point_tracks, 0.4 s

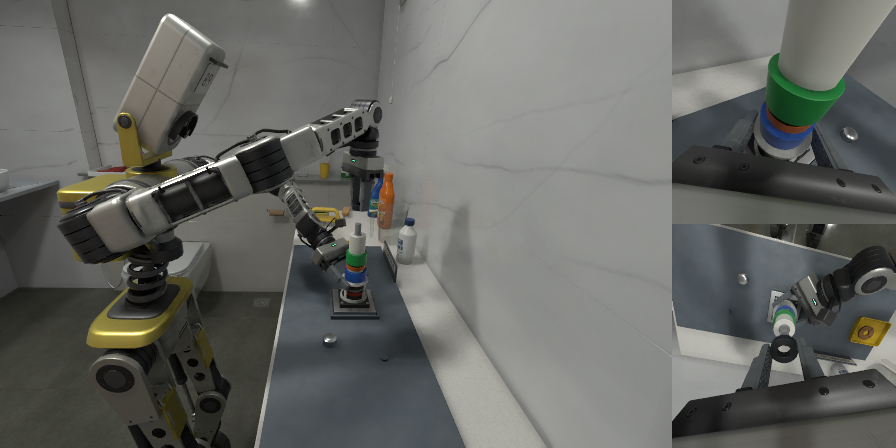R 58 -49 796, -4 94 35, -46 -32 83, 34. L 51 148 871, 63 68 -37, -67 23 -70, 71. Base. Camera 539, 4 -94 -35
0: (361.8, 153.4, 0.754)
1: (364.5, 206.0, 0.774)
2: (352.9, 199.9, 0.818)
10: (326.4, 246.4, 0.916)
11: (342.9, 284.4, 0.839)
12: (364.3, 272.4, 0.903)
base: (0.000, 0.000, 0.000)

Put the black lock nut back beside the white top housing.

0: (361.8, 168.3, 0.765)
1: (363.1, 219.1, 0.790)
2: (353.9, 213.5, 0.826)
10: (326.5, 248.4, 0.918)
11: (344.0, 286.2, 0.846)
12: (362.9, 275.4, 0.903)
